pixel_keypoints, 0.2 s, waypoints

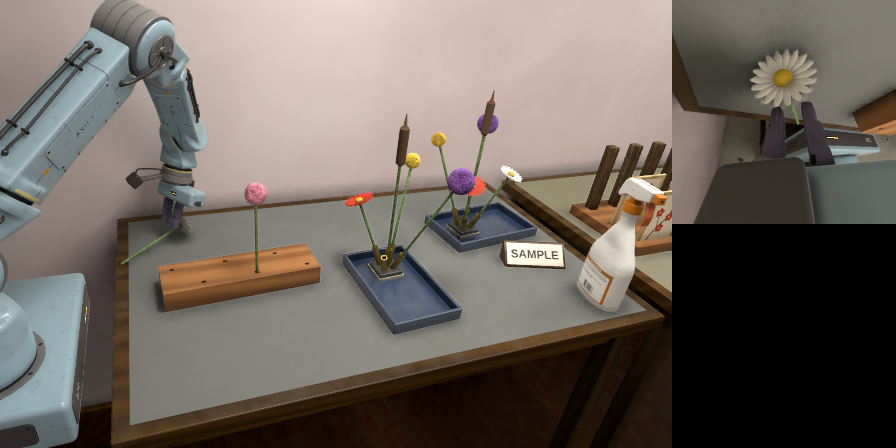R -372 -10 1122, -25 94 23, 82 34 -46, 18. Base. Camera 628, 7 -86 -50

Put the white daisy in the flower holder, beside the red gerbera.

R341427503326500503337508503 B500499500
